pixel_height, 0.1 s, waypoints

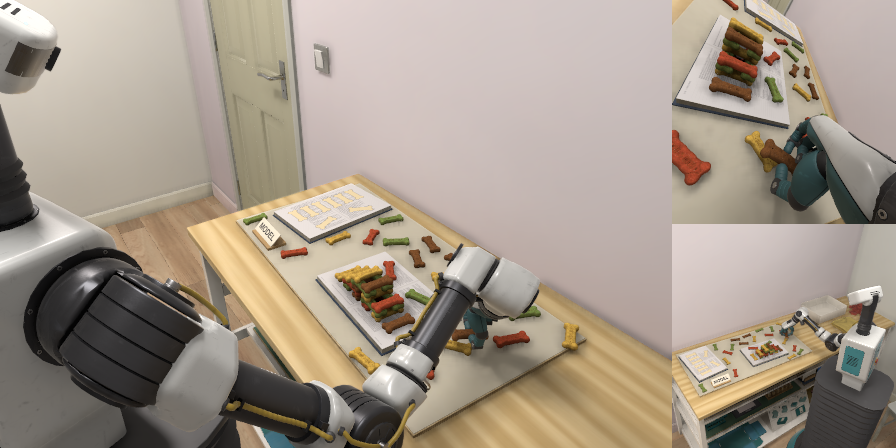R 224 691 729, 0 100 -1, -3 1 100, 7, tips 18 31 106, 18 62 108, 6 44 65, -10 42 57, -22 41 52. Base. Camera 734, -2 51 86, 100 5 0

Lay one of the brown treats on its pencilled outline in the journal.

R468322049500553499493t499501499i500496498m500500500r500500500l501499501 B500500500
